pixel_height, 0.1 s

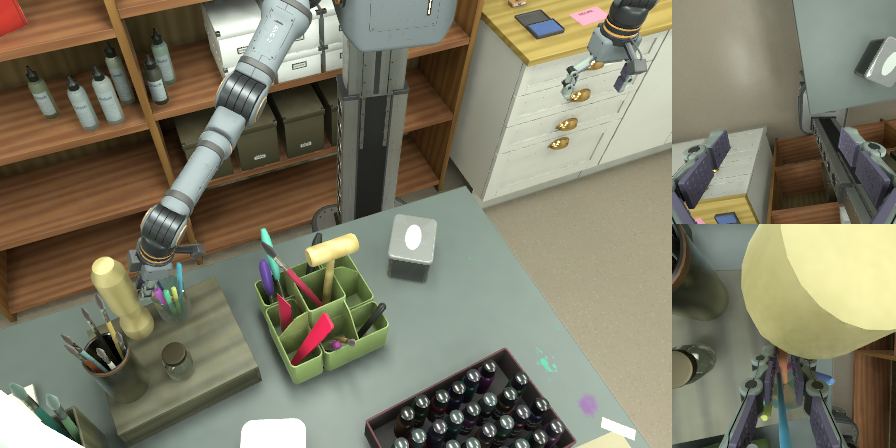R -404 1012 612, -41 91 -1, -36 -15 92, 16. L 532 760 932, 0 100 0, -98 0 -18, 106. Camera 1240, 0 79 61, 100 0 0

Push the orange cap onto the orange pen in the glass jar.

R143287229500500500500 L590092481500500500500
